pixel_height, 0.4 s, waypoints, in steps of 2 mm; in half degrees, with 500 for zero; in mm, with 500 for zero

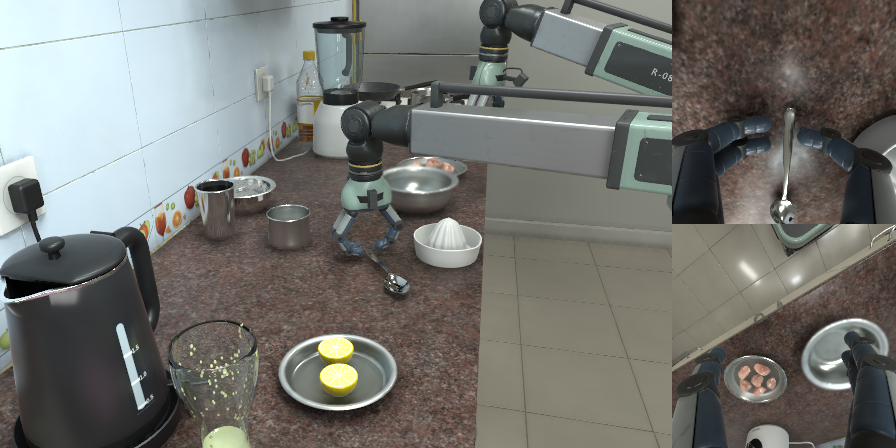R 321 307 1225, -3 100 3, -66 0 -75, 126, tips 0 -75 146, 12 74 147, -12 74 147. L 52 462 935, 4 100 1, 97 -4 25, 25, tips 0 22 130, 12 -20 131, -12 -20 130. Camera 1382, -1 40 92, 100 2 0

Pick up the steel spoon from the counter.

R483128538 L371252458499499499501t500500500i500500500m500500501
